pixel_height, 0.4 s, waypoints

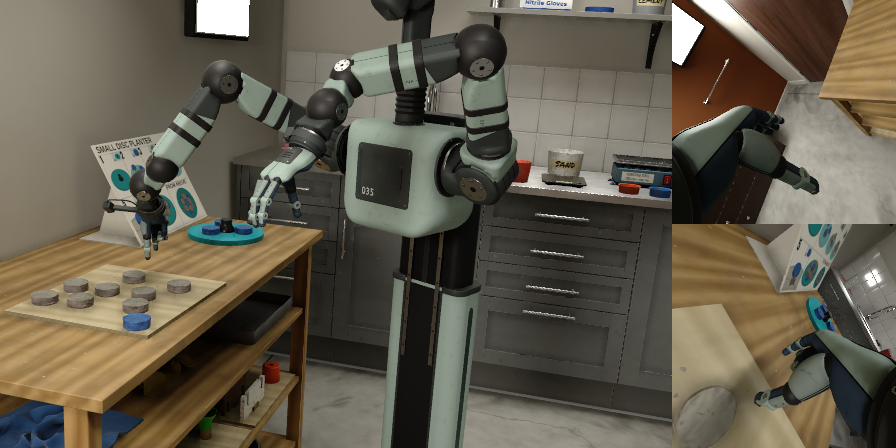R -409 485 1679, 1 100 0, 1 0 100, 44, tips 12 1 105, 12 77 106, 5 37 62, -8 34 55. L -84 271 1189, 0 100 0, 68 0 74, 81, tips 13 10 103, 18 -89 104, 3 -89 105, -11 -90 102. Base. Camera 549, 1 23 97, 100 -6 0

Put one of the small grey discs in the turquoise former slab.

R137259061500491501500t500500500i500500500m500500499r500500499 L275215278500500500500 B500500500
